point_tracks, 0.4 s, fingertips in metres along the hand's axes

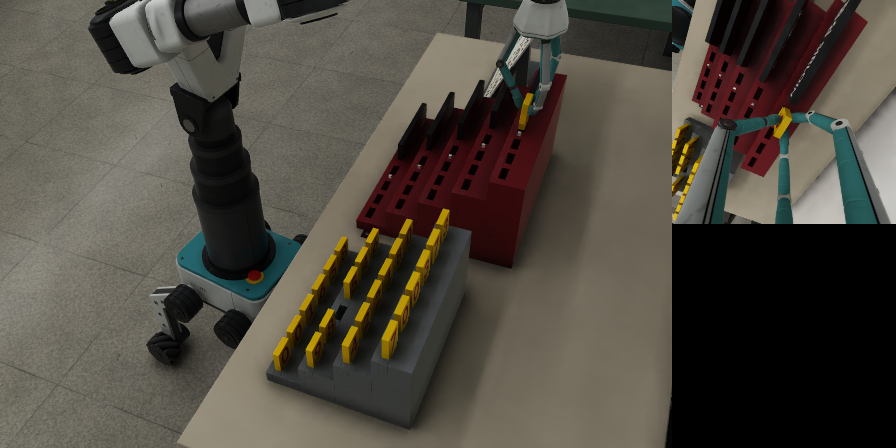R 339 -213 1266, 6 72 70, 91 24 -33, 16, tips 0 -11 201, 13 8 201, -14 8 200. Base. Camera 1772, -5 -72 -70
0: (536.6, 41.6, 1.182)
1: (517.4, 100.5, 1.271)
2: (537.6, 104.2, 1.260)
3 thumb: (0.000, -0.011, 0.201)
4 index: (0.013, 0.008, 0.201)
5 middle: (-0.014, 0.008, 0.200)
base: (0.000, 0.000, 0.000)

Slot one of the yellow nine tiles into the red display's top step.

0: (535.1, 50.6, 1.194)
1: (520.4, 109.3, 1.281)
2: (532.0, 111.5, 1.274)
3 thumb: (0.000, -0.001, 0.197)
4 index: (0.010, 0.000, 0.199)
5 middle: (-0.013, 0.002, 0.199)
